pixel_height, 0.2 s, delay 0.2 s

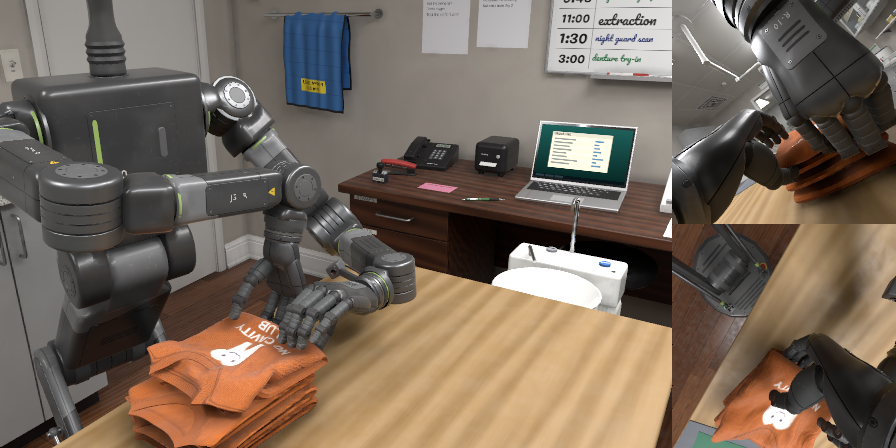R -145 456 825, -52 59 -62, 38 81 45, 45, tips 15 17 124, 21 77 125, 4 77 126, -12 78 121, -28 79 109. L -62 457 754, -52 59 -62, 38 81 45, 45, tips 15 -17 124, 21 -77 125, 4 -77 125, -12 -77 122, -28 -80 109. Base. Camera 543, -1 34 94, 100 2 0

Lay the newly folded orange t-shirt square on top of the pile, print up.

R244316096502500498499t500500500i500500500m500500500r500500500l500500500 L296341095502500499499t500500500i500501500m500500500r500500500l500501500 B500500500
